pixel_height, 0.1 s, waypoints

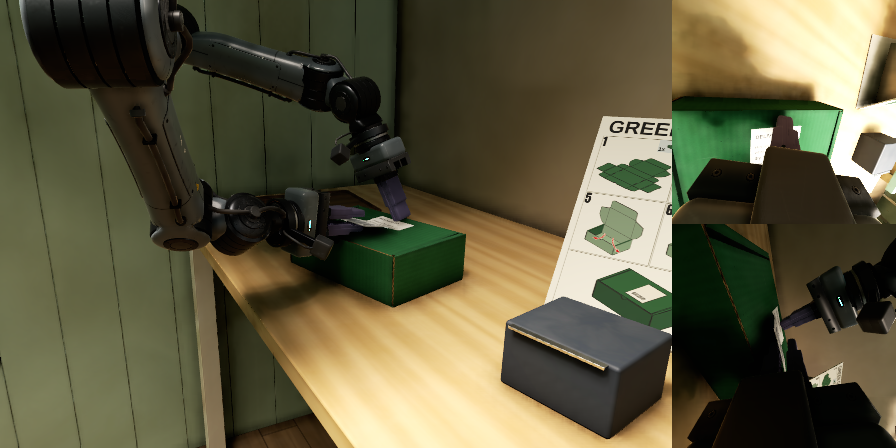R 26 220 794, 76 14 64, 11 -99 9, 12. L 111 227 867, 38 91 -16, 55 -36 -76, 0. Base. Camera 322, 0 28 96, 100 0 0

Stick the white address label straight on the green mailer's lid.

R352218104500500500504 L399213092500500500501 B500500500
